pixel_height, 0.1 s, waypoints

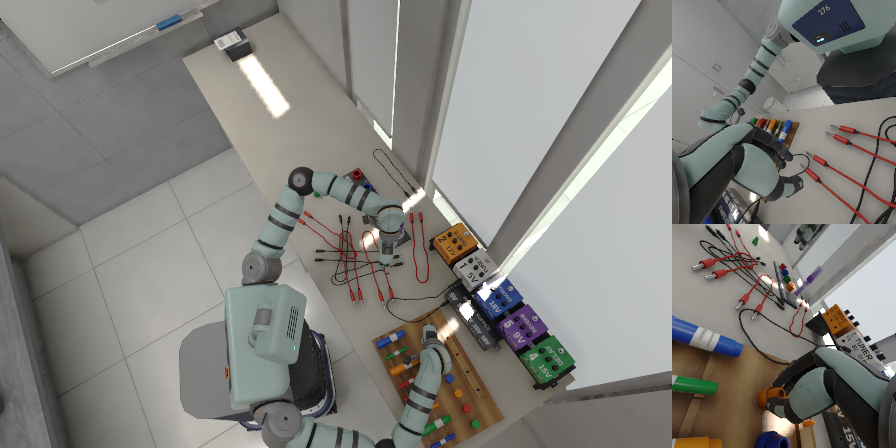R 174 1467 266, 0 100 0, 13 0 99, 11, tips 13 26 104, 18 49 105, 4 49 105. L 46 1347 485, 0 100 0, 7 0 100, 21, tips 13 -23 104, 18 -56 105, 3 -56 105. Base. Camera 1509, -8 90 42, 100 8 0

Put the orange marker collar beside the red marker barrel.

R423341085500500500489t500507499i499495498m500499500 L383262162500499500501t500500500i500499500m500500500 B500500500
